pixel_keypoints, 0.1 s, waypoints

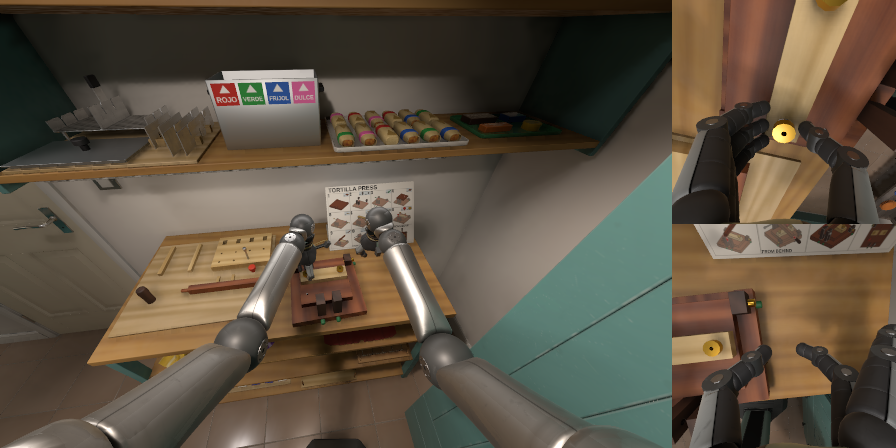R 132 110 841, 4 52 85, 99 -15 5, 27, tips 0 -23 145, 23 101 130, 0 22 147, -23 101 131. L -108 183 856, -1 76 65, 37 61 -70, 34, tips 0 26 145, 23 -24 146, 0 -25 147, -23 -24 147. Base. Head 0 41. Camera 811, 0 -75 -66

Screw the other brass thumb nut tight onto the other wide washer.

R537520500530544501539541500t500500500i500502498m500500500r500502498 L466537503478571519462566489t500500500i500500500m500500500r500499500 B500500500 E499500
